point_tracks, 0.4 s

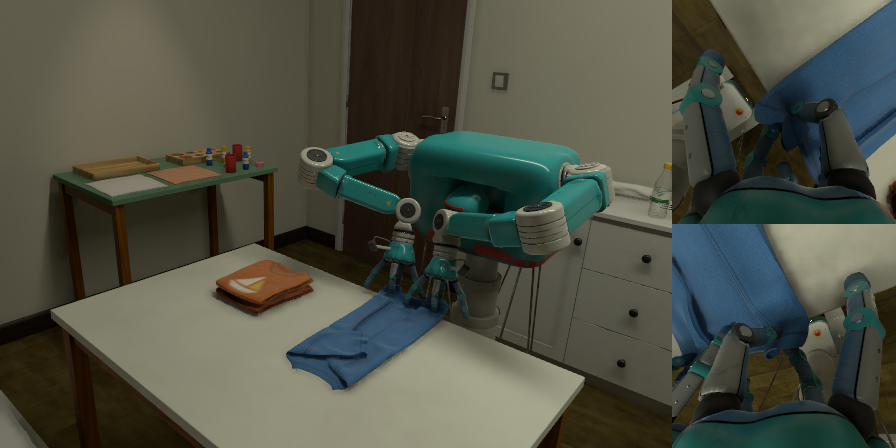R 154 176 1432, -18 98 -3, 36 10 93, 2, tips 0 -11 121, 76 0 122, 0 4 119, -80 0 121. L 248 210 1344, -19 98 -3, -36 -10 -93, 3, tips 0 11 121, 75 0 122, 0 -5 118, -76 0 122. Base. Camera 655, 3 -94 -33
0: (400.8, 244.7, 1.436)
1: (391.7, 289.1, 1.422)
2: (393.7, 288.9, 1.442)
3: (0.000, -0.011, 0.121)
4: (0.076, 0.000, 0.122)
5: (0.000, 0.004, 0.119)
6: (-0.080, 0.000, 0.121)
10: (442.9, 259.7, 1.348)
11: (433.3, 307.1, 1.334)
12: (435.1, 306.7, 1.355)
13: (0.000, 0.011, 0.121)
14: (0.075, 0.000, 0.122)
15: (0.000, -0.005, 0.118)
16: (-0.076, 0.000, 0.122)
base: (0.000, 0.000, 0.000)

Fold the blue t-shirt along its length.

0: (404.4, 240.8, 1.437)
1: (396.5, 285.2, 1.435)
2: (398.4, 284.4, 1.454)
3: (0.000, 0.000, 0.115)
5: (0.000, -0.009, 0.110)
6: (-0.084, 0.000, 0.117)
10: (446.5, 255.4, 1.349)
11: (438.1, 302.7, 1.347)
12: (439.8, 301.7, 1.366)
13: (0.000, 0.000, 0.115)
15: (0.000, 0.007, 0.111)
16: (-0.075, 0.000, 0.121)
